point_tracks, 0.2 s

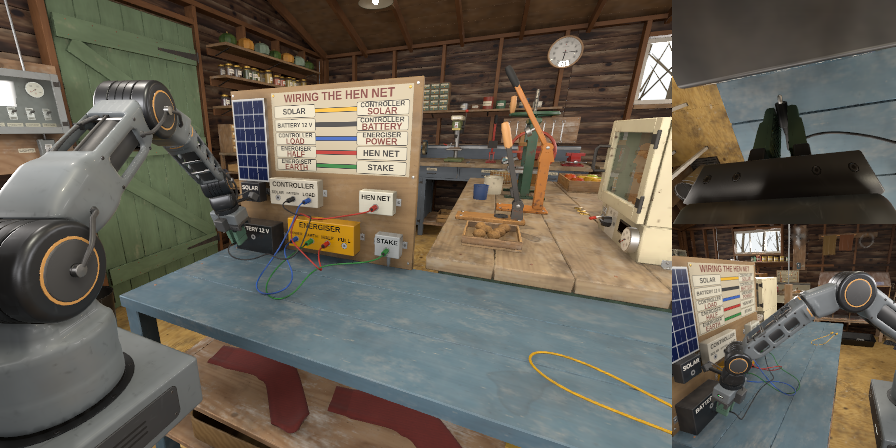R -299 44 982, 16 82 54, 90 11 -43, 12. Base. Camera 375, -1 -96 -28
0: (224.3, 203.7, 0.917)
1: (233.8, 236.5, 0.989)
2: (241.9, 237.9, 0.975)
base: (0.000, 0.000, 0.000)

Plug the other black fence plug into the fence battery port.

0: (230.6, 203.6, 0.927)
1: (240.7, 236.3, 0.997)
2: (245.8, 237.2, 0.988)
